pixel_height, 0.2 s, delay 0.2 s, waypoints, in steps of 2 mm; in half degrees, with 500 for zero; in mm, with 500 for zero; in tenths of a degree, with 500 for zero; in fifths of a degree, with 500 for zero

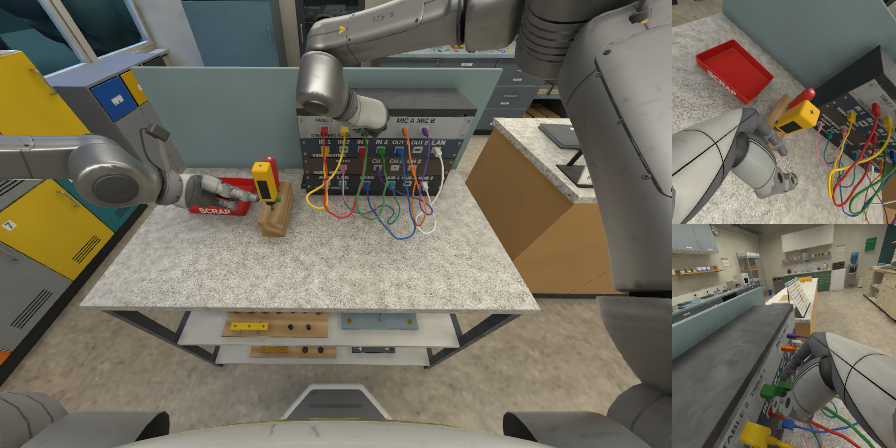R 83 278 594, 2 75 66, 100 0 -3, 15, tips 15 28 134, 17 72 135, 7 48 71, -11 45 63. L -193 344 391, 90 42 12, 37 -59 -72, 16, tips 15 -28 134, 16 -74 135, 7 -46 80, -11 -44 71. Base. Head 0 48. Camera 1412, 0 75 67, 100 0 0

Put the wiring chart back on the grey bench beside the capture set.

R370119585500500500503t500498500i499502500m499499506r500499506 L251196534500500500501t500500500i500501500m500500500r500500500 B500500500 E500499
